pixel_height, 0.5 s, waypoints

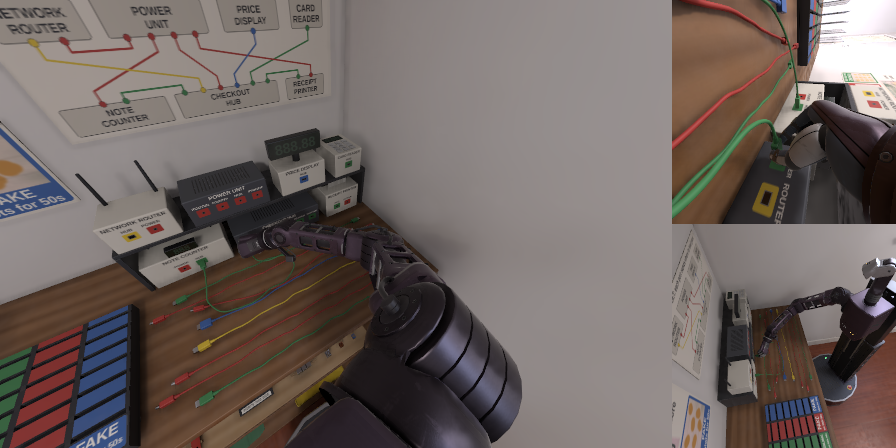R -282 577 458, -40 71 59, -85 -3 -53, 5, tips 13 27 105, 13 51 106, 6 38 53, -8 36 47, -18 35 43. Base. Head -52 45. Camera 624, 0 71 71, 100 0 0

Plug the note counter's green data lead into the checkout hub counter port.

R248246047500500501495t501510497i502489497m500500500r500500500l501499500 B500500500 E501500
